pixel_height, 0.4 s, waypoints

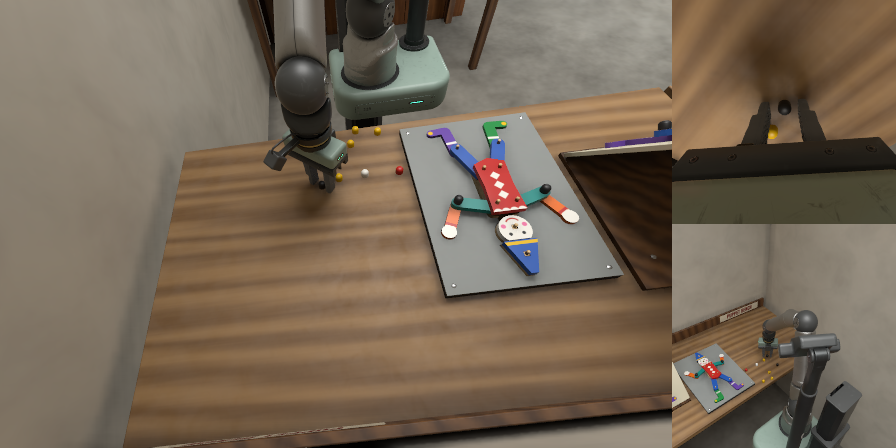R -75 502 398, 0 100 0, -82 0 57, 32. Camera 517, -8 86 51, 100 9 0

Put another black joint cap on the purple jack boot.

R321181015500500500468
